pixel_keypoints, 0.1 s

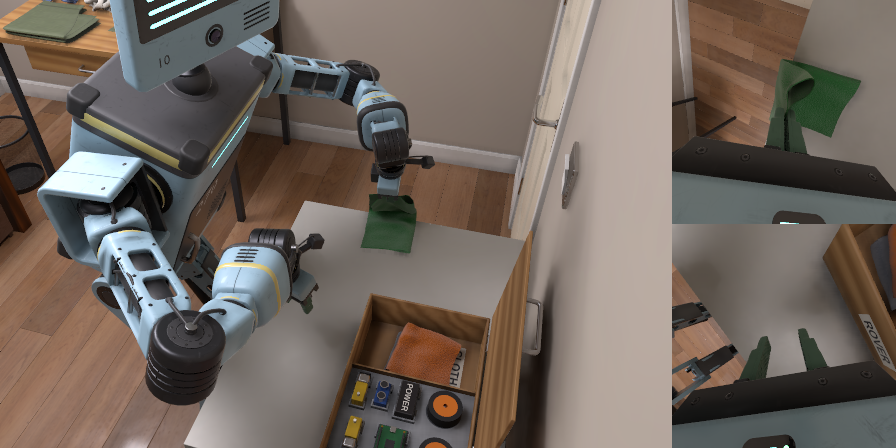R -77 158 1261, 17 55 82, 81 40 -44, 40. L 135 -68 1518, 9 48 87, -18 87 -46, 3. Base. Camera 1096, -2 -73 -69

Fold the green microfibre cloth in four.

R447571500 L552425497553467500553459498 B500500500
